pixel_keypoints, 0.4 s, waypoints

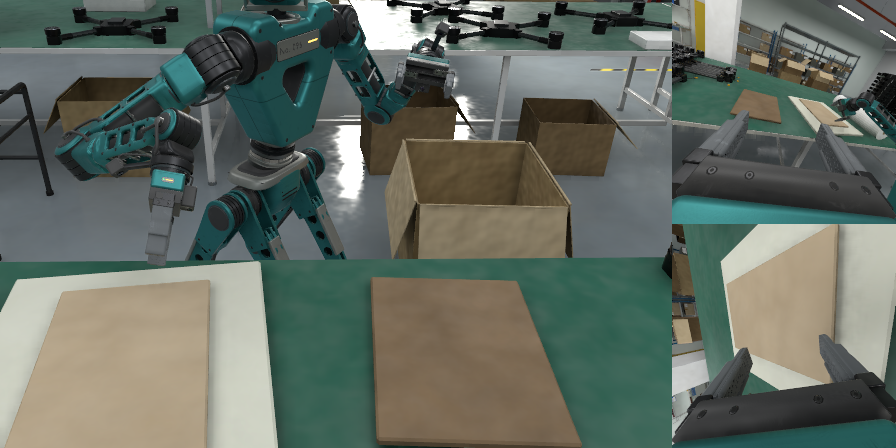R -283 46 963, -10 97 -24, -26 21 94, 94. L 186 -294 1296, -18 55 -82, -98 -20 7, 94. Camera 635, 1 -87 -50

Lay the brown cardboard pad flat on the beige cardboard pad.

R329434475343501452319558428 L589264500
